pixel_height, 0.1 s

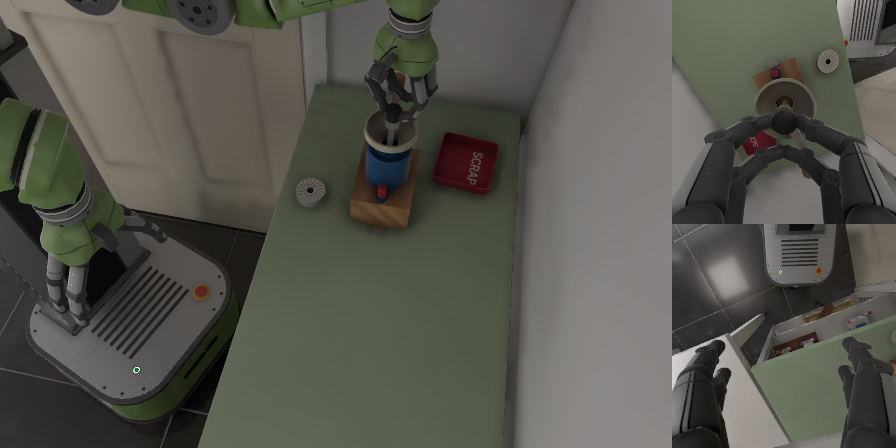R -302 682 365, 0 100 0, 53 0 85, 126, tips 18 -74 147, 18 74 147, -18 74 147, -18 -74 147. L 100 680 666, 0 100 0, -80 0 59, 19, tips 19 18 146, 18 -17 146, -18 -4 141, -18 5 141. Base. Camera 918, 0 84 54, 100 0 0

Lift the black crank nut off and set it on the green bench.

R111268236500500500500 L394101237500443500485t499461475i500549463m500536472r500464472 B500500500
